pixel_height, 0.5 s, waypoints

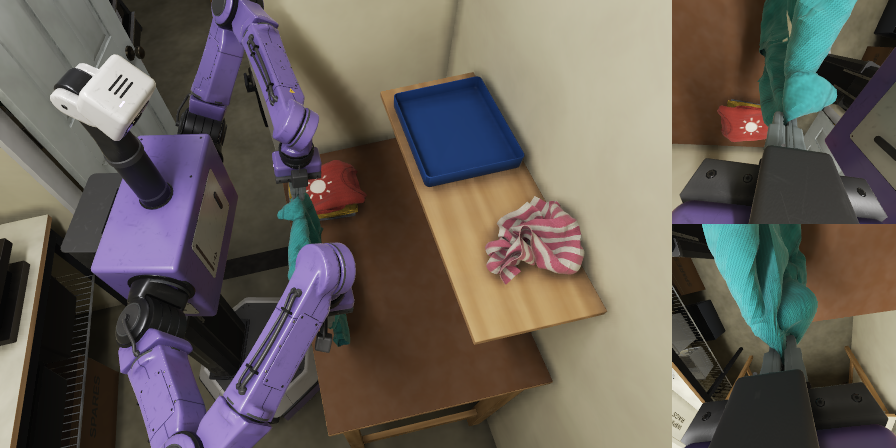R -93 815 290, -12 99 -2, 98 12 18, 8. L -155 816 585, -14 99 -3, -97 -14 -20, 5. Base. Camera 1223, -7 85 52, 100 8 0

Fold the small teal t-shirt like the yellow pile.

R284313468497498514499 L264181467497500513502 B500500500
